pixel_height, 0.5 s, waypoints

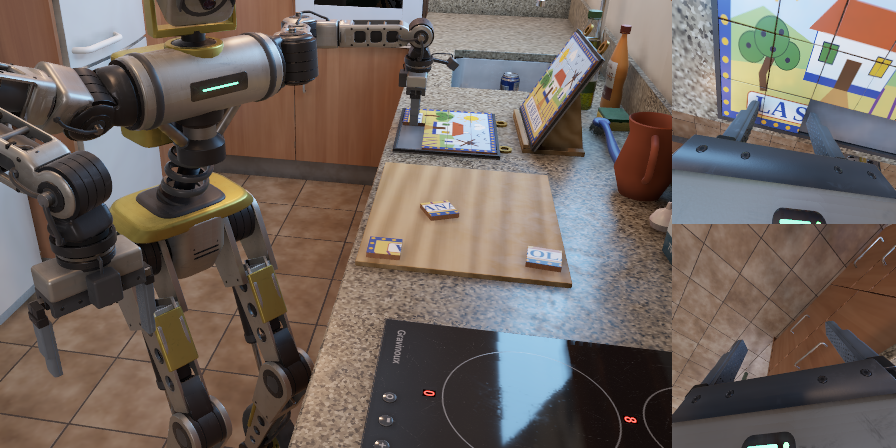R -275 512 654, 0 100 0, 72 0 69, 110. L 207 559 1652, 1 100 7, -16 7 -98, 67. Base. Camera 584, 1 47 88, 100 -1 0

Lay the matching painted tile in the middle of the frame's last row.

L417106052500501500500
